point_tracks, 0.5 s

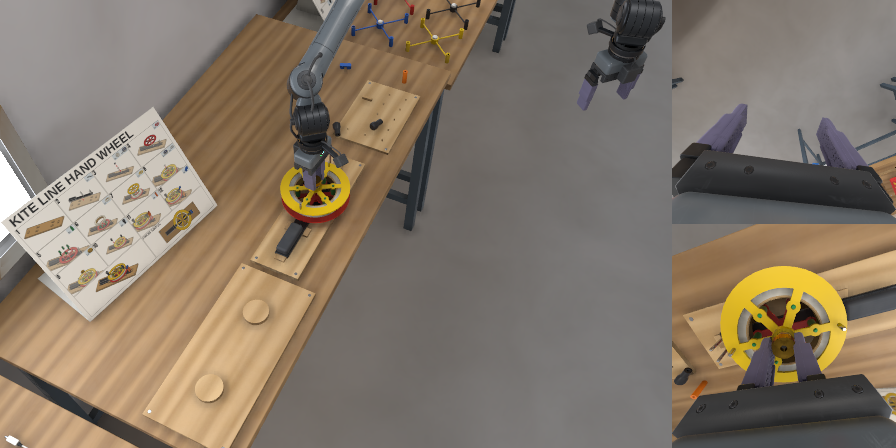R -53 -111 1565, 0 59 81, -50 70 -51, 29. L 599 -285 1414, 0 59 81, 94 -28 20, 94. Base. Camera 2097, 0 -59 -81
0: (311.8, 145.0, 1.469)
1: (318.5, 172.0, 1.578)
2: (308.3, 185.0, 1.553)
10: (621.9, 52.8, 1.317)
11: (624.0, 90.0, 1.425)
12: (580.4, 102.1, 1.403)
base: (0.000, 0.000, 0.000)

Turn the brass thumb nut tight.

0: (312.0, 144.9, 1.469)
1: (317.5, 177.9, 1.566)
2: (309.5, 178.8, 1.565)
10: (621.9, 52.9, 1.317)
11: (624.1, 90.1, 1.425)
12: (580.5, 102.2, 1.403)
